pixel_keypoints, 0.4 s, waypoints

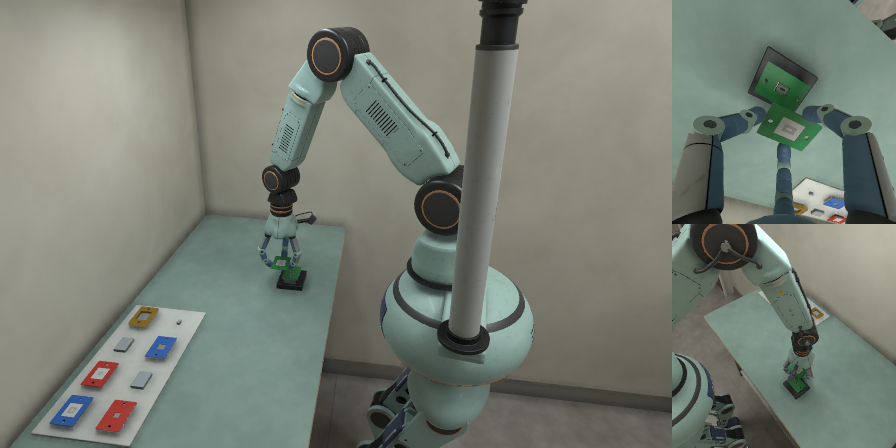R -154 102 1207, -5 89 46, -10 45 -89, 50, tips 0 -32 146, 28 16 146, -29 17 146. Base. Camera 739, 5 -89 -46

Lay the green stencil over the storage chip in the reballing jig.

R447496503449545498445559509t500502500i493498498m507498498 B500500500
